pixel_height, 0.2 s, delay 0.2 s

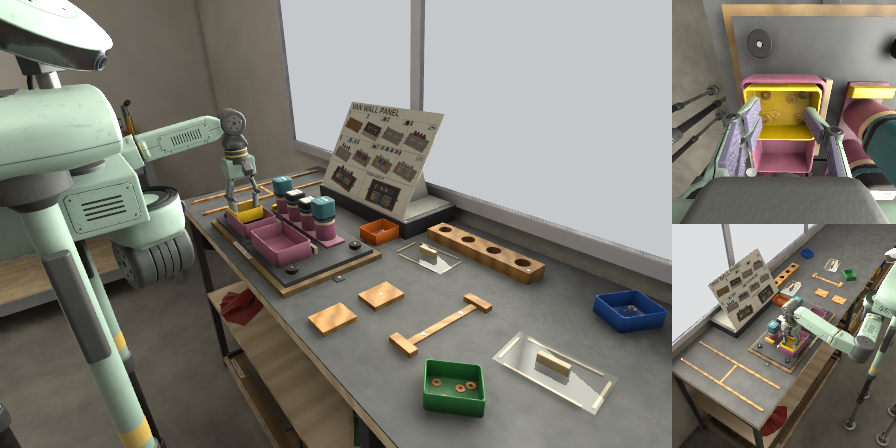R -304 429 1112, -1 100 -1, 84 1 55, 59. Base. Camera 514, -3 42 91, 100 7 0

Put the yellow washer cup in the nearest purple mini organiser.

R245207075500500500501 B500500500
